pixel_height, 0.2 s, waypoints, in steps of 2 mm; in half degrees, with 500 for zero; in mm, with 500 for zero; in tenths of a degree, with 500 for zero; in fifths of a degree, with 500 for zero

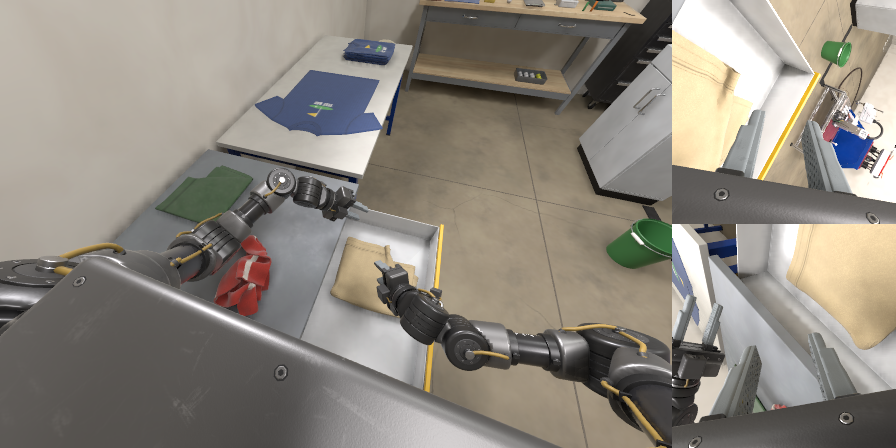R 125 627 282, -24 62 75, 19 79 -59, 43. L 81 627 496, 78 61 13, 60 -79 10, 34. Base. Head 20 54. Camera 1531, 0 81 58, 100 0 0

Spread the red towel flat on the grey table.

R379272452500500500500 L359212452 B501500512 E499500
